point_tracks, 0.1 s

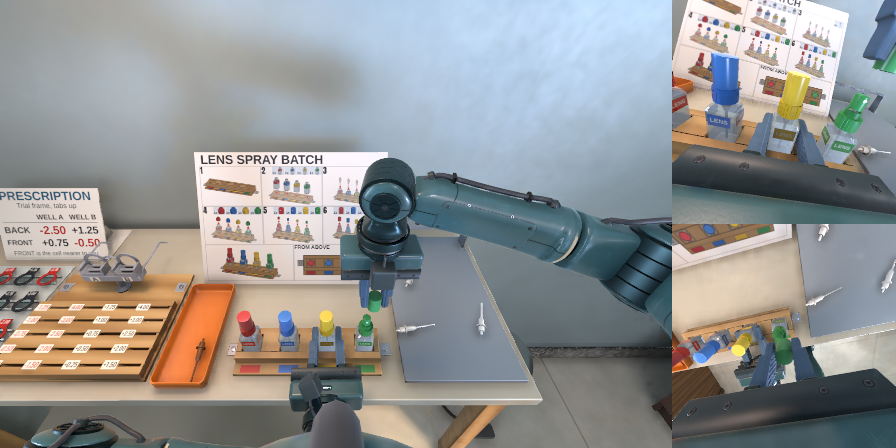R 63 121 485, 1 77 64, 100 -1 1, 22. L -17 205 550, -2 -58 81, 100 -1 1, 31. Base. Head 0 40. Camera 1361, 0 -76 -64
0: (380.0, 243.8, 0.408)
1: (360.6, 297.6, 0.485)
2: (386.2, 297.2, 0.485)
10: (325.4, 403.9, 0.452)
11: (339.8, 333.8, 0.550)
12: (312.0, 334.3, 0.550)
base: (0.000, 0.000, 0.000)
head: (0.001, 0.700)

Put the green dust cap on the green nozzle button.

0: (373.2, 253.7, 0.414)
1: (357.3, 305.2, 0.490)
2: (377.3, 305.0, 0.491)
10: (325.4, 404.0, 0.452)
11: (337.7, 333.9, 0.550)
12: (314.2, 334.3, 0.549)
head: (-0.001, 0.700)
